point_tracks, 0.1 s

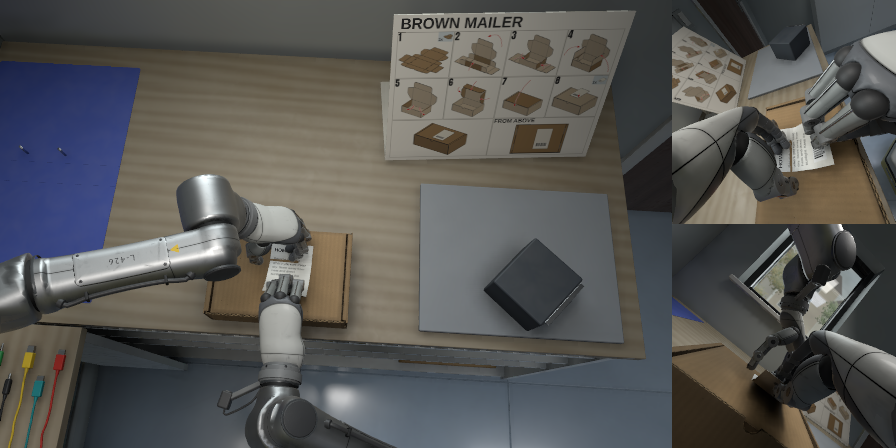R -89 110 919, 8 -41 91, -2 -91 -41, 0, tips 17 42 134, 24 56 134, 6 54 135, -12 51 130. L -107 57 958, -16 46 88, -93 24 -29, 43, tips 14 -20 134, 24 -80 135, 7 -79 134, -11 -82 131. Base. Camera 1882, 0 -33 -94
0: (269.2, 329.2, 0.810)
1: (283.3, 292.5, 0.923)
2: (282.6, 282.5, 0.914)
3: (0.017, 0.042, 0.134)
4: (0.024, 0.056, 0.134)
5: (0.006, 0.054, 0.135)
6: (-0.012, 0.051, 0.130)
10: (279.6, 224.5, 0.853)
11: (258.0, 259.7, 0.949)
12: (292.0, 250.7, 0.968)
13: (0.014, -0.020, 0.134)
14: (0.024, -0.080, 0.135)
15: (0.007, -0.079, 0.134)
16: (-0.011, -0.082, 0.131)
base: (0.000, 0.000, 0.000)

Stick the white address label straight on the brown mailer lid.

0: (269.1, 329.1, 0.810)
1: (283.2, 292.5, 0.923)
2: (282.5, 282.3, 0.914)
3: (0.014, 0.050, 0.131)
4: (0.024, 0.051, 0.133)
5: (0.006, 0.051, 0.134)
6: (-0.011, 0.051, 0.130)
10: (279.4, 225.5, 0.858)
11: (256.6, 260.9, 0.952)
12: (291.8, 251.6, 0.972)
13: (0.013, -0.020, 0.134)
14: (0.025, -0.082, 0.135)
15: (0.006, -0.083, 0.136)
